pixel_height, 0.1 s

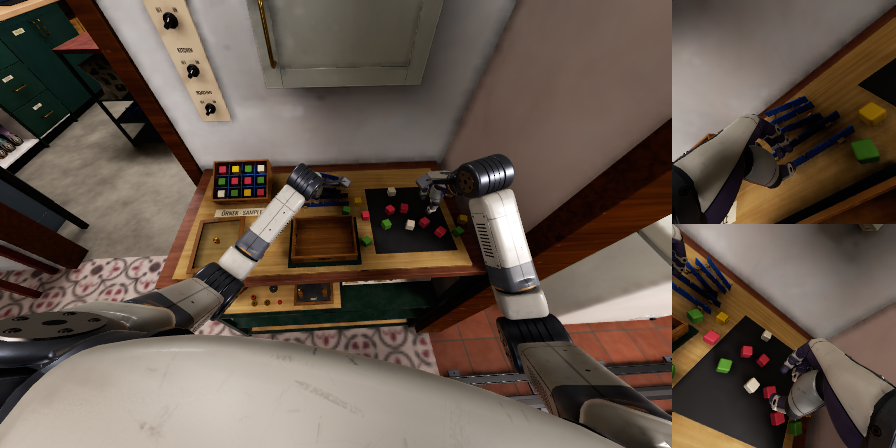R 258 489 424, 0 100 0, -4 0 100, 21, tips 15 21 124, 16 72 125, 6 44 75, -10 40 66, -21 39 59. L -66 581 527, 0 100 7, 5 7 -100, 13, tips 15 -33 124, 24 -61 125, 6 -60 126, -10 -40 66, -22 -39 60. Base. Camera 643, 0 81 58, 100 0 0

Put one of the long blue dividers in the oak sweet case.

R425202154500500500499t500500500i500500500m500500500r500500500l500500500 L316197058500500500499t500500500i500500500m500500500r500500500l500500500 B500500500
